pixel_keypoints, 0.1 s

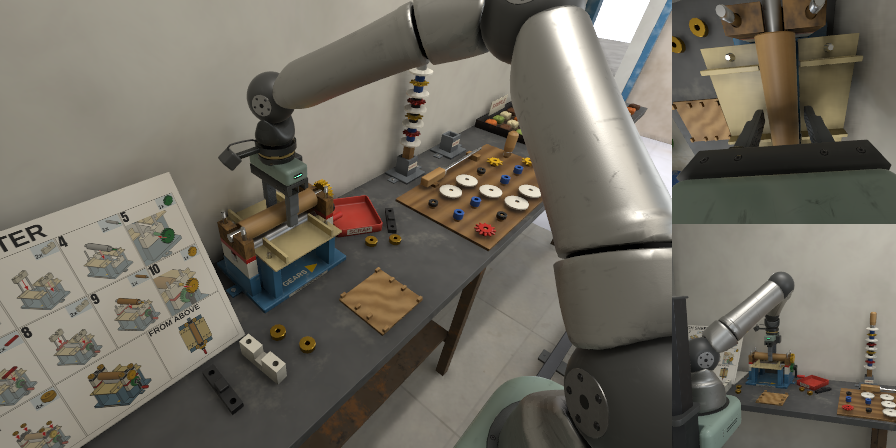R -105 -22 732, -2 79 62, -70 -45 56, 54. Base. Camera 569, 2 -78 -62

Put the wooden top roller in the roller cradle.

R440400502452491512438475492 B500500500
